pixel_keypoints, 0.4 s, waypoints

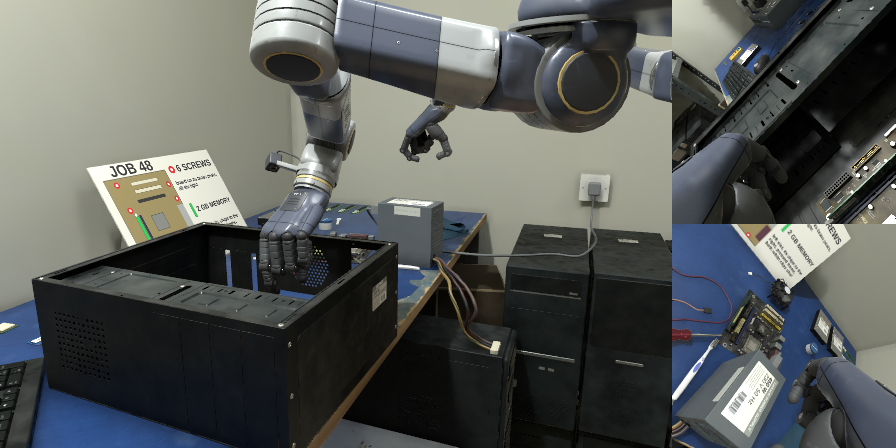R 221 -147 1260, 27 88 39, -86 4 52, 26, tips 16 18 107, 17 75 107, 6 44 74, -10 40 66, -22 39 60. L -72 86 800, 6 97 21, 56 -21 80, 29, tips 15 -16 124, 15 -77 125, 6 -44 74, -10 -40 66, -21 -39 59. Base. Camera 411, -2 -97 -24

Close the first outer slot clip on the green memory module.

R581334500601405498581408501t500500500i500500500m500500499r500500500l500500500 L438381495457496493425505506t499501500i500500500m500500500r500500500l500500500 B500500500
